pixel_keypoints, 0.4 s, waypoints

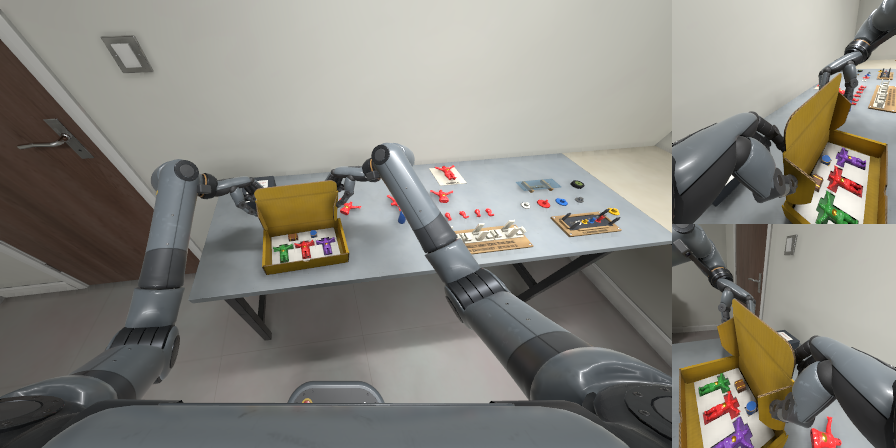R -10 -79 687, -42 74 52, -72 -62 32, 17, tips 15 21 123, 25 66 124, 6 44 73, -13 40 65. L -224 -53 669, 48 66 58, -43 75 -49, 15, tips 14 -23 123, 25 -65 124, 6 -44 72, -13 -40 64. Base. Head 0 50. Camera 645, 0 -64 -77

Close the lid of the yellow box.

R516441452501490490490473480t502502501i501505500m500500502r500500502 L394458448423504487431485481t505499501i501495501m500500503r500501503 B500500500 E503500
